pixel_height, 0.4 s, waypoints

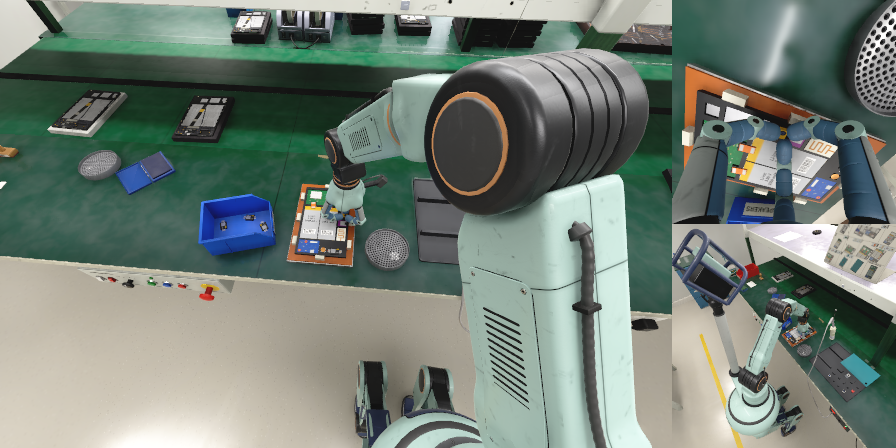R 23 613 405, 0 100 1, -22 1 -98, 9, tips 0 -13 132, 11 6 132, -11 7 132. Base. Head 5 58. Camera 636, 0 85 53, 100 0 0

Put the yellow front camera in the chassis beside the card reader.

R343217019500500500497t500503499i498498499m500500499 B500500500
